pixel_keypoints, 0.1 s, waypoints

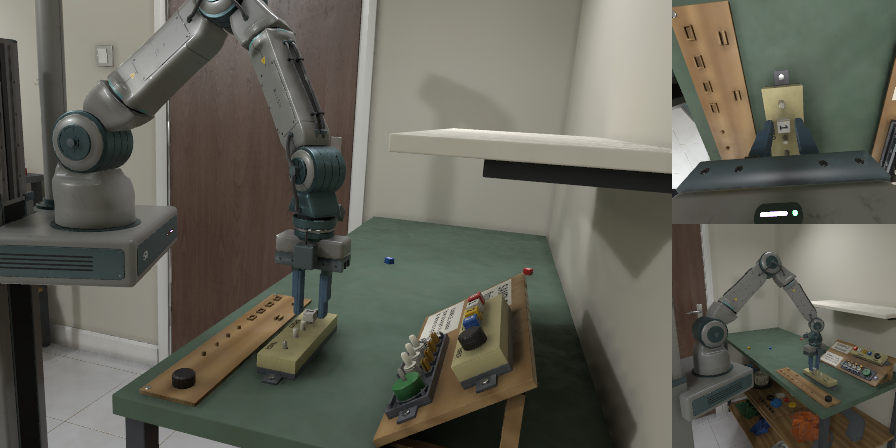R -41 136 856, -5 98 21, 95 12 -29, 31. Base. Camera 1164, 6 -98 -20

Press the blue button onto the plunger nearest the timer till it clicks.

R480501508463604507492612507 B500500500
